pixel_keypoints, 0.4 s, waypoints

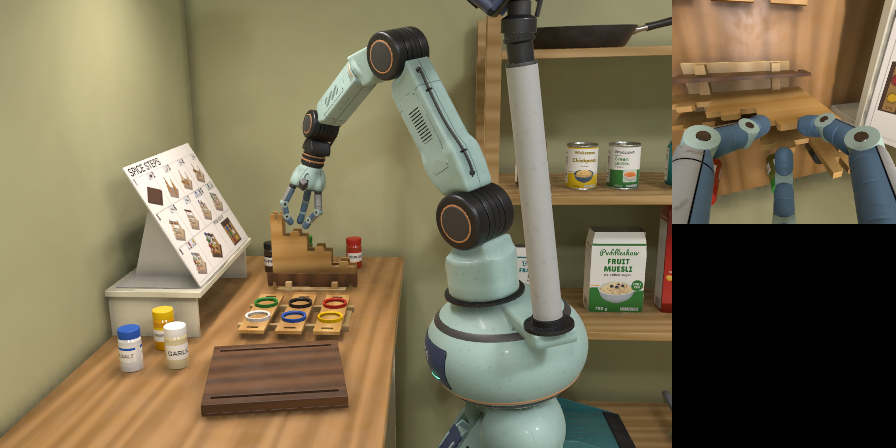R -95 -9 1840, -23 94 25, -78 -33 53, 29, tips 0 -23 147, 19 11 146, -19 11 147. Base. Camera 1445, -3 -97 -23

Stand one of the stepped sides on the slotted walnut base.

R474447505470515507458508504t500505500i496498500m504498500 B500500500
